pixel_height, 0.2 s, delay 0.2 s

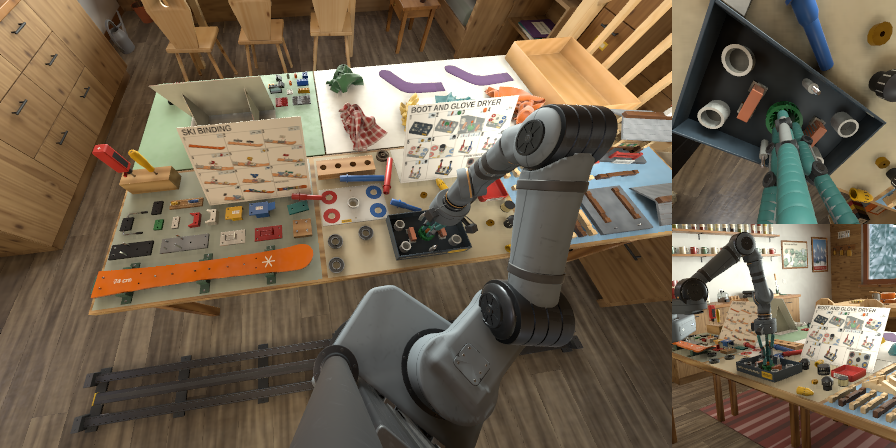R 343 776 349, 0 100 0, 12 0 99, 16. Base. Camera 826, 0 90 43, 100 0 0

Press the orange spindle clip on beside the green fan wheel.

R428229048500500500512 B500500500
